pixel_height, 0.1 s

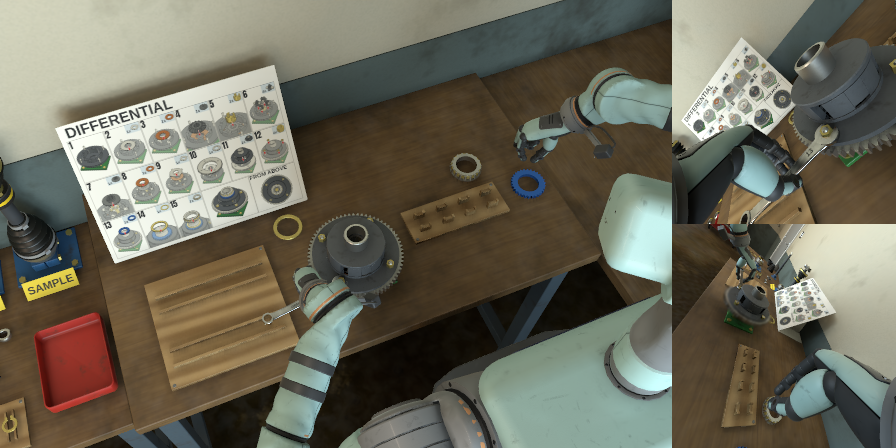R 346 977 741, 0 100 0, -97 0 23, 0, tips 12 30 105, 13 48 106, 5 37 63. L -63 1089 511, -7 100 4, 47 7 -88, 10, tips 14 -27 104, 18 -49 106, 4 -49 105. Base. Camera 1180, -1 85 52, 100 1 0

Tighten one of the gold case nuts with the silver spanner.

R528156203t500501500i500500500m500500500 L306292092500515500490t501491497i500505498m500502499 B500500500
